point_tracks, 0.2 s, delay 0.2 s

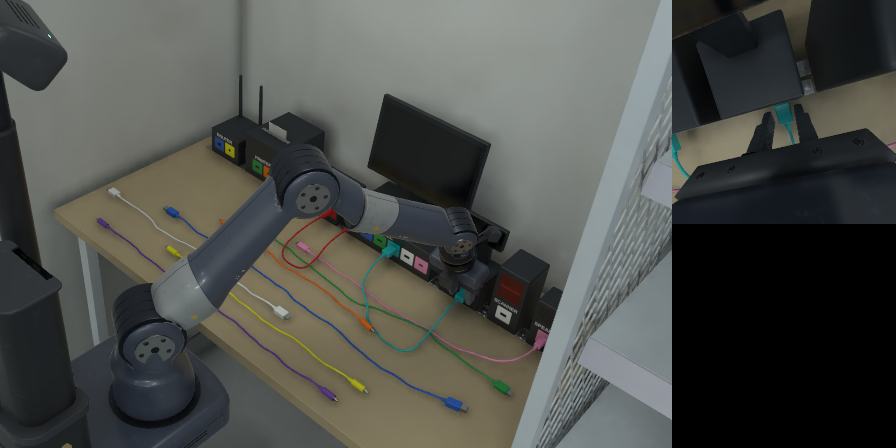R 256 141 1680, 17 58 80, 74 46 -49, 31. Base. Camera 1969, 8 -79 -61
0: (457.5, 260.1, 1.584)
1: (450.6, 285.8, 1.692)
2: (470.9, 298.2, 1.668)
base: (0.000, 0.000, 0.000)

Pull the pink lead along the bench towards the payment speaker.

0: (450.6, 250.8, 1.537)
1: (442.5, 277.8, 1.646)
2: (463.9, 289.8, 1.622)
